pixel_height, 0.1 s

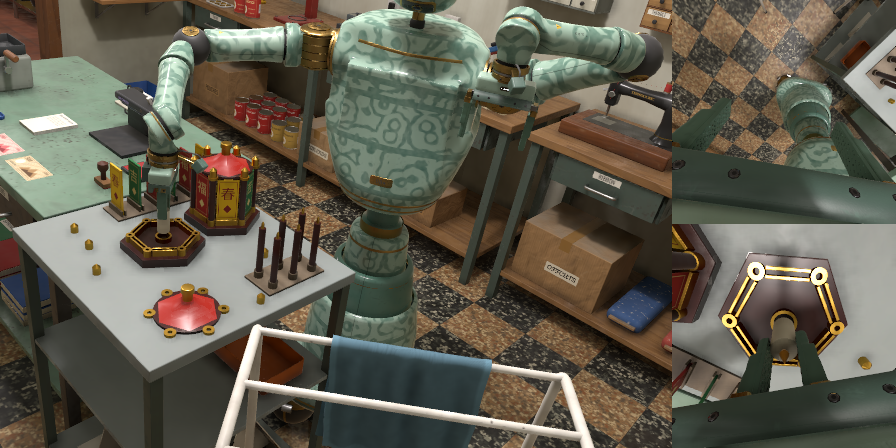R -299 751 1283, 0 100 0, 5 0 -100, 26. L 377 444 1201, 0 100 -1, -95 0 30, 110. Base. Camera 852, 7 50 87, 99 -13 0

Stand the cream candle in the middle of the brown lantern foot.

R163210099500500500490 L491136408 B500500500
